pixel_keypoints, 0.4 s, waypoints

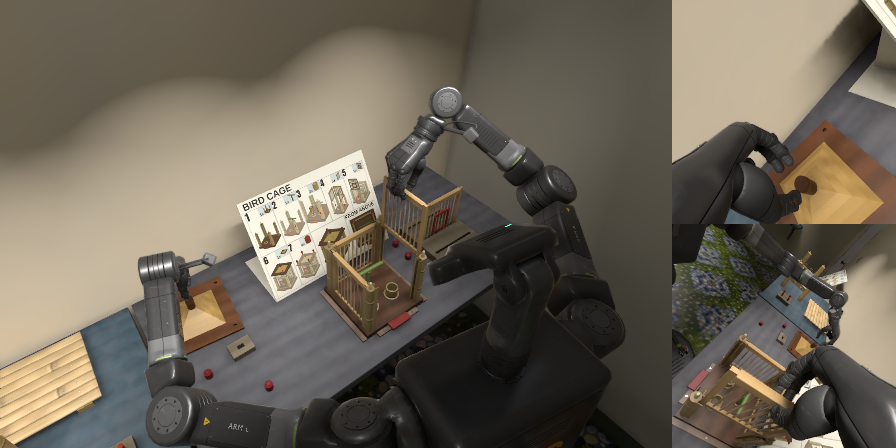R 165 -78 1056, 0 73 69, -82 40 -42, 7, tips 14 36 124, 24 58 125, 6 58 125, -10 43 56, -22 41 51. L -388 168 1132, 2 73 68, 33 64 -69, 28, tips 15 -25 125, 23 -68 126, 6 -68 126, -10 -40 66, -21 -39 60. Base. Camera 1013, -2 -73 -68

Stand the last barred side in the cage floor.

R569443571566495564561500568t502514495i498493497m500493497r500500500l501499501 L337548500350604503349587498t500500500i500500500m500500500r500500500l500500499
